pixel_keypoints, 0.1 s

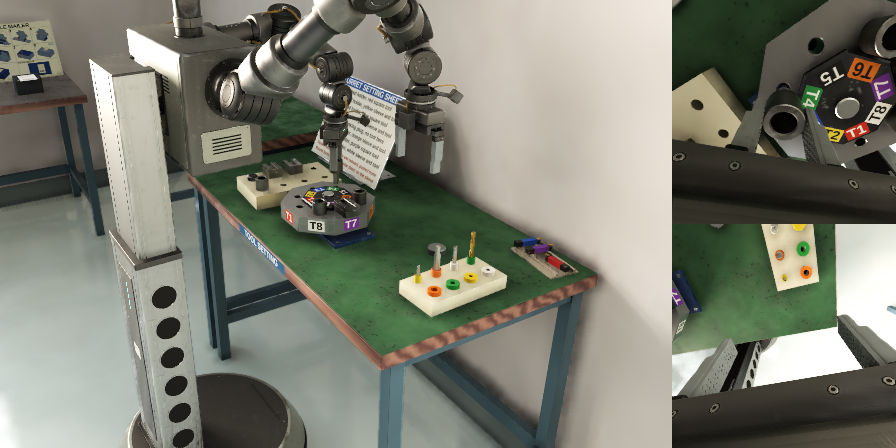R 178 -142 1483, 0 89 45, 54 38 -75, 110. L -1 -179 2006, 0 90 44, -24 43 -87, 39. Base. Camera 889, 0 -89 -45

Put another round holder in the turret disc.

R583323500 L499351500497411508499407492 B500500500
